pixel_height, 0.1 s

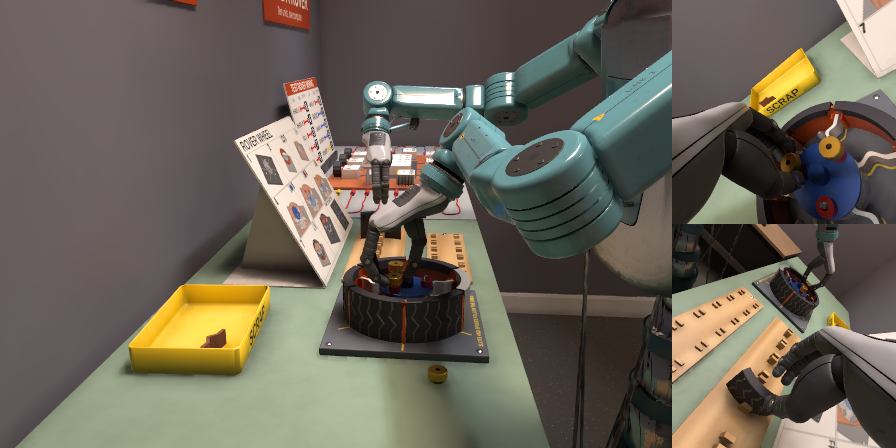R 92 294 1244, 0 100 0, -14 0 -99, 24, tips 15 27 125, 24 66 125, 7 66 125. L 80 310 807, 0 100 0, 98 0 19, 22, tips 15 -28 124, 24 -65 125, 6 -65 125. Base. Camera 387, -1 27 96, 100 2 0

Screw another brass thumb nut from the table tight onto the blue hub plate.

R380195093500500500499t500500500i500500500m500500500 L394274077500503500496t500497500i500501500m500500499 B500500500
